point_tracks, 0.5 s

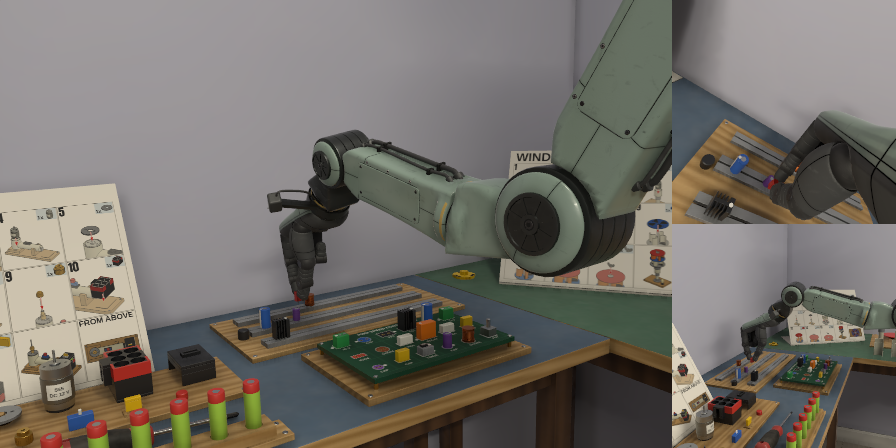R -59 103 988, -2 97 26, -39 -24 89, 0, tips 19 44 148, 22 65 151, 8 52 82, -13 49 74. Base. Camera 1104, -4 -98 -18
0: (299.4, 215.2, 0.957)
1: (301.2, 287.8, 0.979)
2: (297.2, 283.7, 0.996)
3: (0.019, 0.044, 0.148)
4: (0.022, 0.065, 0.151)
5: (0.008, 0.052, 0.082)
6: (-0.013, 0.049, 0.074)
base: (0.000, 0.000, 0.000)

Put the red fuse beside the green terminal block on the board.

0: (334.9, 222.8, 0.852)
1: (336.4, 304.1, 0.873)
2: (331.1, 299.3, 0.891)
3: (0.021, 0.056, 0.144)
4: (0.024, 0.053, 0.146)
5: (0.008, 0.053, 0.077)
6: (-0.013, 0.051, 0.068)
